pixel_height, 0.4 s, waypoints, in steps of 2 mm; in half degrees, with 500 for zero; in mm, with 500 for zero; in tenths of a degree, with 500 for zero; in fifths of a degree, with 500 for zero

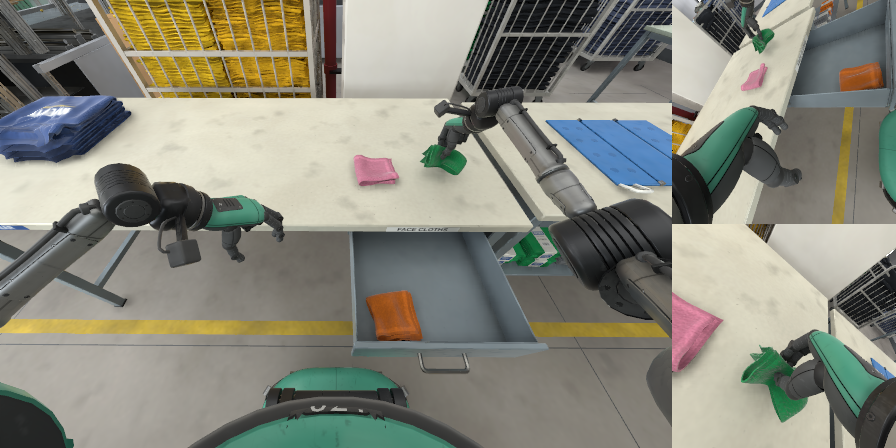R 324 405 584, -1 100 0, 8 0 100, 8, tips 17 38 122, 22 62 125, 5 59 125, -11 43 56, -22 41 51. L -155 382 243, 0 100 -1, -76 -1 -64, 67, tips 15 -6 124, 24 -88 125, 6 -88 125, -10 -40 66, -21 -39 60. Base. Head 0 45. Camera 1283, 0 79 61, 100 0 0

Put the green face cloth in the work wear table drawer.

R448151449500498501492t502526488i498484494m500486493r500500500l500500500 L258244450500500500501t499500501m500500500r500500500l500500500 B500500500
